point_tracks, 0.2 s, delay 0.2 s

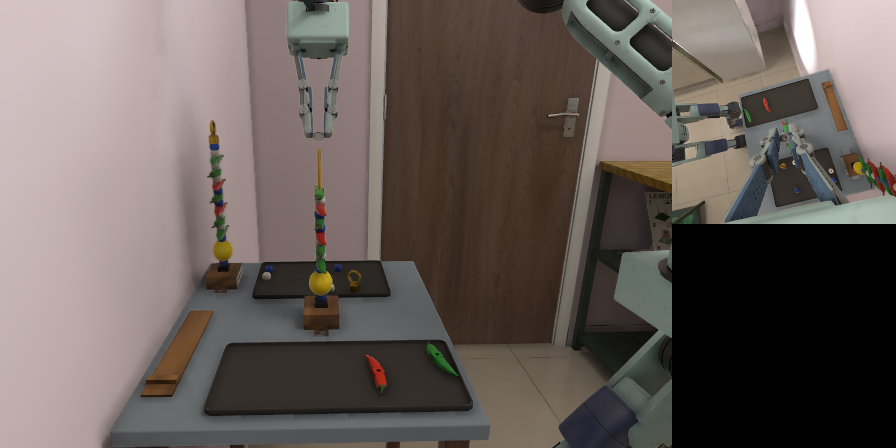R -27 -156 721, 1 99 -12, -100 0 -2, 16. Camera 1170, 0 -95 -30
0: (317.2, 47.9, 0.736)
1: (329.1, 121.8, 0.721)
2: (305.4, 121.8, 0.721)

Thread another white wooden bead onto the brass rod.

0: (317.6, 54.1, 0.739)
1: (327.7, 127.7, 0.725)
2: (307.8, 127.7, 0.724)
